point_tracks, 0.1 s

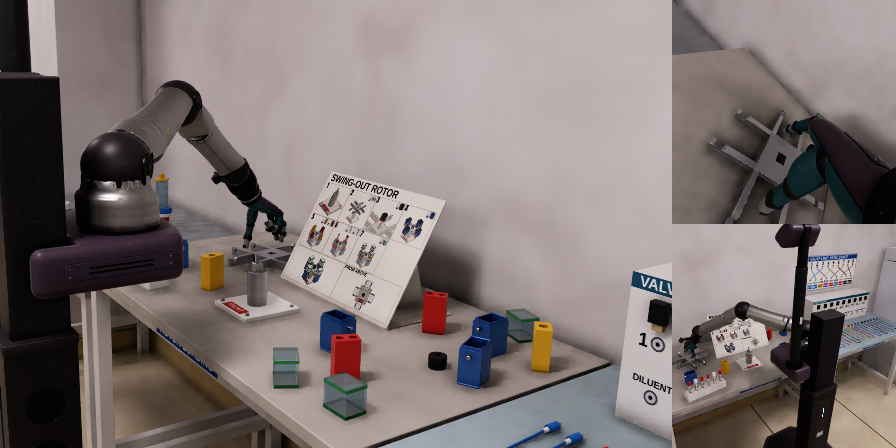R -197 44 2090, -3 97 23, 68 -15 72, 96, tips 15 -12 123, 23 106 124, 6 106 125, -10 40 66, -21 39 60. Base. Camera 589, 3 -97 -23
0: (262.4, 195.8, 2.062)
1: (245.6, 243.0, 2.048)
2: (277.7, 235.9, 2.132)
3: (0.015, -0.012, 0.123)
4: (0.023, 0.106, 0.124)
5: (0.006, 0.106, 0.125)
6: (-0.010, 0.040, 0.066)
7: (-0.021, 0.039, 0.060)
base: (0.000, 0.000, 0.000)

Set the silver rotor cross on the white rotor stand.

0: (271.2, 205.0, 2.068)
1: (254.6, 252.1, 2.055)
2: (286.2, 244.6, 2.138)
5: (0.005, 0.106, 0.125)
6: (-0.010, 0.041, 0.066)
7: (-0.020, 0.038, 0.060)
